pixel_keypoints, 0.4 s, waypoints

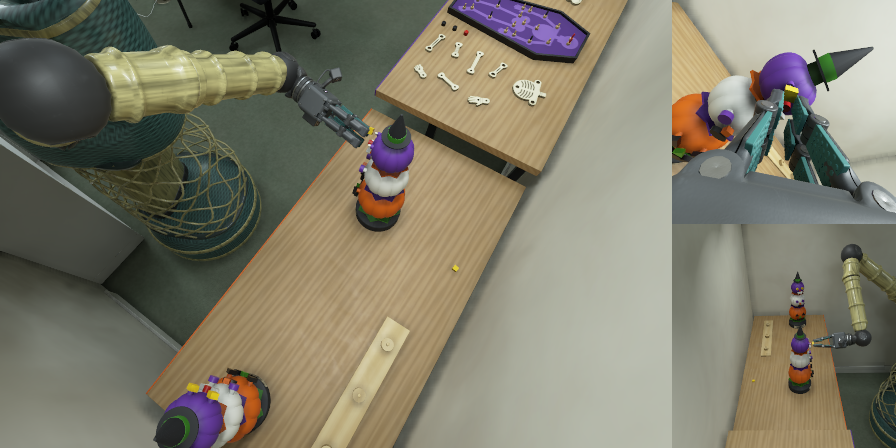R 51 -205 762, 77 64 -7, -33 30 -89, 13. Base. Camera 947, -1 -38 -92

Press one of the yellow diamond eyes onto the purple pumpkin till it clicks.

R482318499523365496520366504 B500500500
